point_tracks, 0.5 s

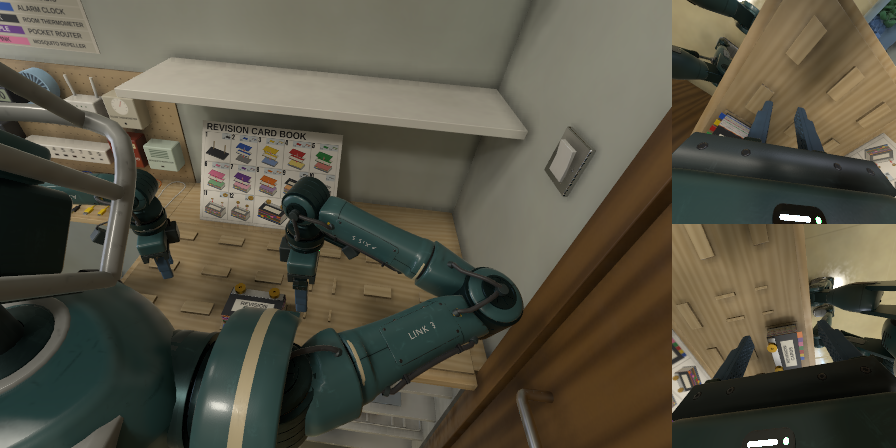R -60 121 657, -6 75 66, -9 65 -75, 90. L -377 95 743, -5 76 65, -35 -63 70, 32. Base. Camera 700, 6 -76 -65
0: (305.1, 240.4, 0.579)
1: (308.9, 263.3, 0.699)
2: (300.2, 307.2, 0.616)
10: (149.7, 225.3, 0.664)
11: (166.4, 257.5, 0.761)
12: (166.3, 274.1, 0.725)
base: (0.000, 0.000, 0.000)

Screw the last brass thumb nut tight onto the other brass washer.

0: (308.9, 241.2, 0.573)
1: (312.2, 264.4, 0.693)
2: (303.9, 308.8, 0.610)
10: (149.8, 225.2, 0.664)
11: (166.4, 257.5, 0.761)
12: (166.3, 274.0, 0.725)
